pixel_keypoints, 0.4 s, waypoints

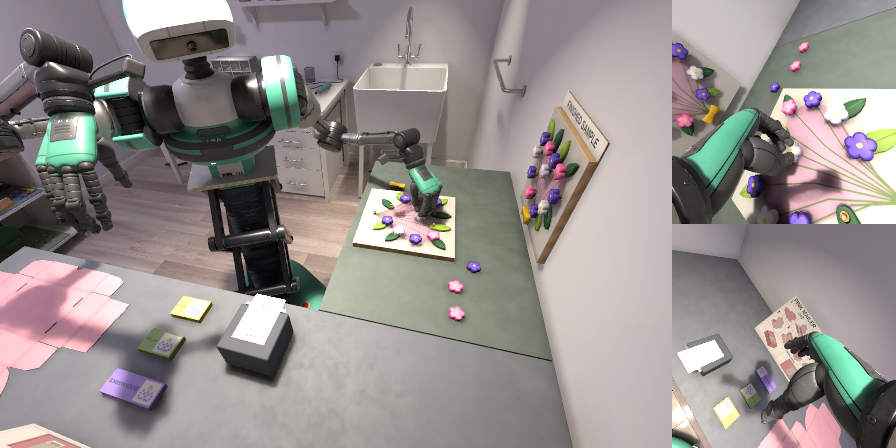R -360 -37 506, 7 76 65, 19 63 -75, 96, tips 15 -12 123, 21 106 124, 4 106 125, -13 107 122, -28 104 102. L 260 -42 964, 5 76 65, -53 -53 66, 6, tips 15 -36 125, 24 -57 126, 6 -57 125, -10 -40 66, -21 -38 60. Base. Camera 667, -7 -76 -65

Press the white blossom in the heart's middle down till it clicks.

R234360500 L586435511579481507583485514t500500500i500500500m500500500r500500500l500499500 B500500500
